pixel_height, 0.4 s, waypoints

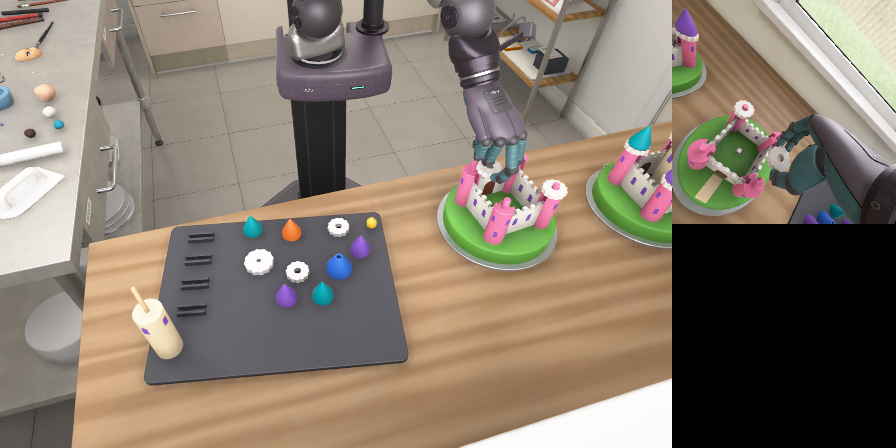R 250 512 568, 0 100 0, 44 0 -90, 35, tips 15 20 124, 24 70 126, 6 70 125, -10 42 57, -22 41 52. Camera 678, -1 76 65, 100 1 0

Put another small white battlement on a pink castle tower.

R525131177501493500485t501510498i499494499m500496499r500499501l500500500
